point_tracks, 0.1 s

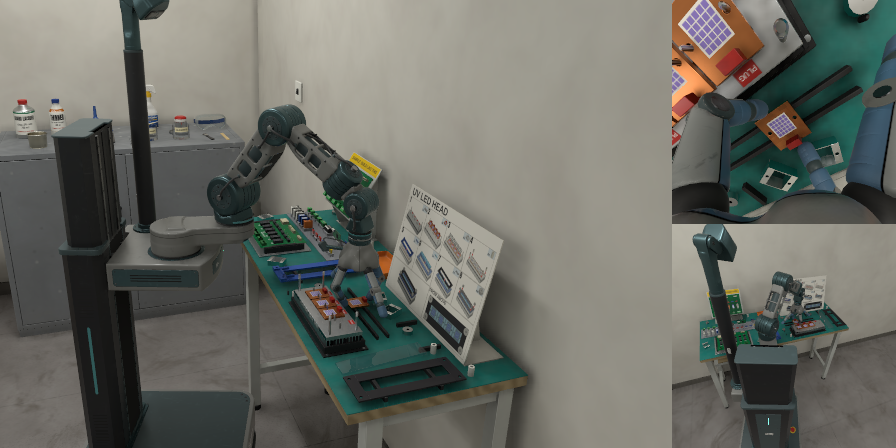R 56 194 1643, -3 94 35, 87 -15 46, 57, tips 0 -38 158, 124 0 138, 0 38 157, -124 0 138. Base. Camera 792, 3 -93 -36
0: (358.1, 254.9, 1.601)
1: (343.6, 299.9, 1.625)
2: (368.8, 293.9, 1.660)
3: (0.000, -0.038, 0.158)
4: (0.124, 0.000, 0.138)
5: (0.000, 0.038, 0.157)
6: (-0.124, 0.000, 0.138)
base: (0.000, 0.000, 0.000)

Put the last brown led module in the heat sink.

0: (358.1, 254.7, 1.600)
1: (344.8, 299.5, 1.626)
2: (367.7, 294.1, 1.659)
3: (0.000, -0.033, 0.158)
5: (0.000, 0.033, 0.157)
6: (-0.123, 0.000, 0.139)
